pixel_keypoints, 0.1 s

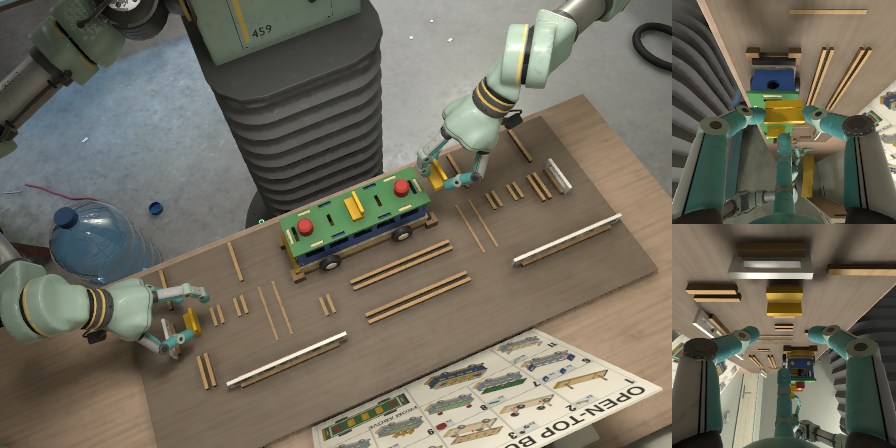R -253 146 870, 61 14 78, 2 -99 16, 64, tips 0 -40 147, 34 20 147, -35 20 147. L 166 -90 856, -38 57 73, 75 65 -11, 38, tips 0 32 147, 25 -17 146, -16 -9 143. Base. Camera 914, -9 -44 -89

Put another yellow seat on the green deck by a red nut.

R286625500350662500353592499t500500500i500500500m500500500 L597348483567438483547412481t500491498i492511496m500500500 B500500500
